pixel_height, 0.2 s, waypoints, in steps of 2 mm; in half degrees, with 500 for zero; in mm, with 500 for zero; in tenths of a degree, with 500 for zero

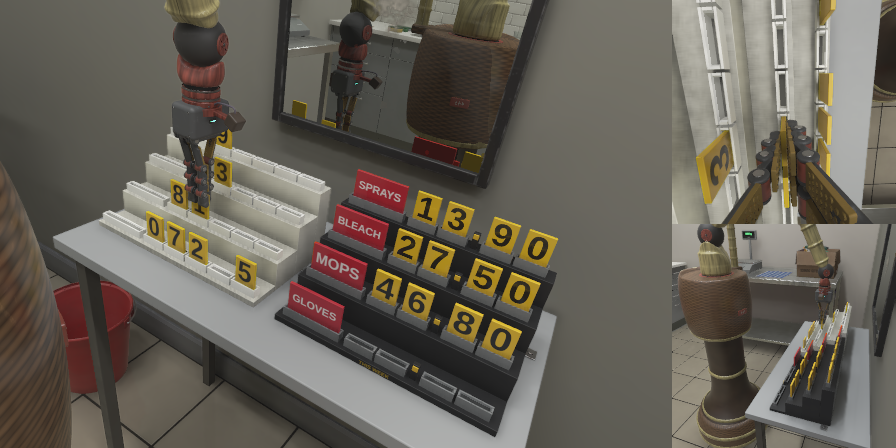R -203 409 790, -1 100 1, -51 1 -86, 5. Base. Camera 1272, 7 49 87, 99 -13 0

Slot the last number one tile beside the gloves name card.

R201190434500500500495
